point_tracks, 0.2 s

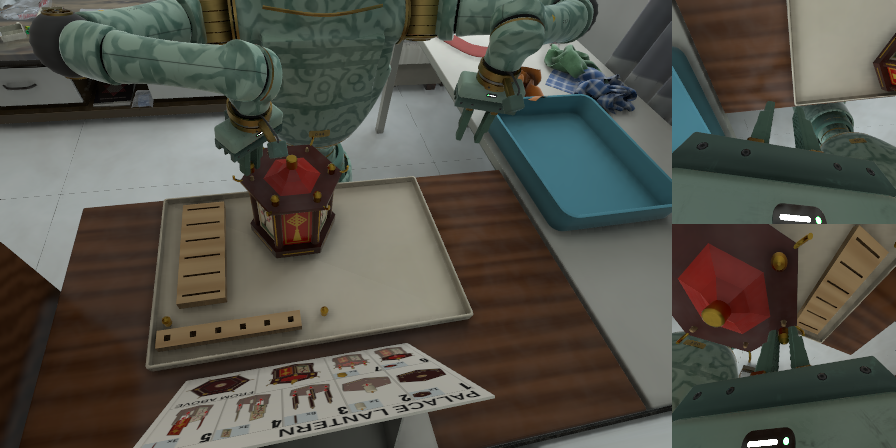R -163 -112 694, -20 49 85, -63 60 -49, 14. L 273 -183 747, -7 59 80, -99 -16 4, 27. Base. Camera 721, 7 -59 -80
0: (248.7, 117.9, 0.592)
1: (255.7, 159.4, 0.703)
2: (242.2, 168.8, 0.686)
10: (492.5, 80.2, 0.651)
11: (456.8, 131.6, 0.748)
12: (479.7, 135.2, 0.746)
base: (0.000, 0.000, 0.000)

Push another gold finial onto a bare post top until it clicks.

0: (248.7, 121.6, 0.598)
1: (252.9, 164.0, 0.706)
2: (245.0, 169.5, 0.696)
10: (492.6, 80.3, 0.651)
11: (456.9, 131.7, 0.748)
12: (479.8, 135.2, 0.746)
